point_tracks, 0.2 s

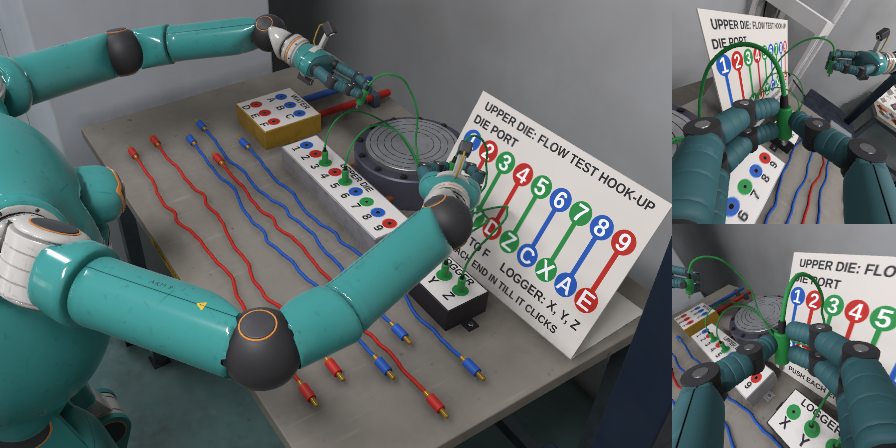R 186 -87 1187, 18 -36 91, 96 26 -9, 6, tips 0 -14 144, 12 10 146, -12 10 146. L 44 -244 1382, 75 56 -34, -51 17 -84, 6, tips 0 12 143, 12 -12 145, -12 -11 145. Base. Camera 1830, 0 -77 -64
0: (448.2, 193.4, 1.077)
1: (443.5, 166.8, 1.188)
2: (459.5, 170.9, 1.186)
3: (0.000, -0.014, 0.144)
4: (0.012, 0.010, 0.146)
5: (-0.012, 0.010, 0.146)
10: (310.9, 60.4, 1.423)
11: (355.3, 92.0, 1.371)
12: (362.1, 91.7, 1.394)
13: (0.000, 0.012, 0.143)
14: (0.012, -0.012, 0.145)
15: (-0.012, -0.011, 0.145)
base: (0.000, 0.000, 0.000)

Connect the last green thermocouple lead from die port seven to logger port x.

0: (439.4, 202.0, 1.119)
1: (446.0, 172.1, 1.225)
2: (457.7, 175.6, 1.221)
3: (0.000, 0.012, 0.131)
4: (0.012, -0.011, 0.135)
5: (-0.012, -0.009, 0.137)
10: (320.7, 89.5, 1.422)
11: (375.1, 111.1, 1.379)
12: (379.0, 109.1, 1.396)
13: (0.000, -0.011, 0.131)
14: (0.012, 0.008, 0.136)
15: (-0.012, 0.008, 0.136)
